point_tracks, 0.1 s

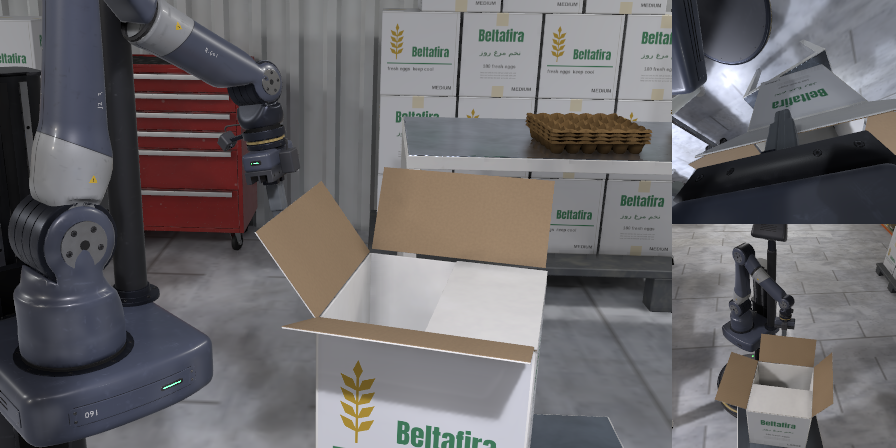R -91 -9 1295, 17 95 25, 29 -29 91, 0. Camera 1402, 1 -95 -31
0: (266.3, 146.7, 1.266)
1: (278.2, 219.3, 1.286)
2: (282.4, 215.9, 1.304)

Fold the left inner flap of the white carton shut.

0: (296.1, 134.2, 1.243)
1: (305.3, 208.4, 1.265)
2: (309.2, 205.1, 1.283)
